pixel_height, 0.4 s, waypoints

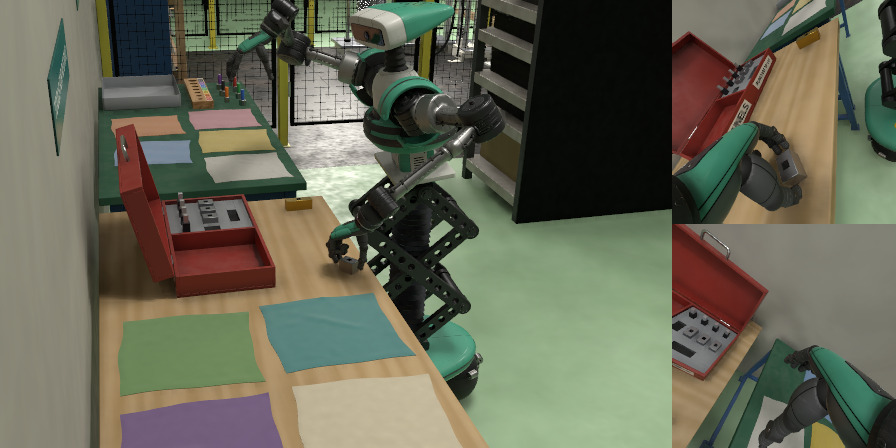R -238 576 2330, 0 100 0, -98 0 -19, 96, tips 15 -12 123, 21 106 124, 4 106 125, -13 107 122, -28 104 102. L 55 922 1822, 0 100 1, 80 0 -60, 56, tips 15 -12 124, 24 -83 126, 6 -82 125, -10 -40 66, -22 -39 59. Base. Camera 951, 1 41 91, 100 -2 0

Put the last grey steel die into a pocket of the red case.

R250076375 L348260029500500500486t500493500i500508500m500508500r500500500l500500500
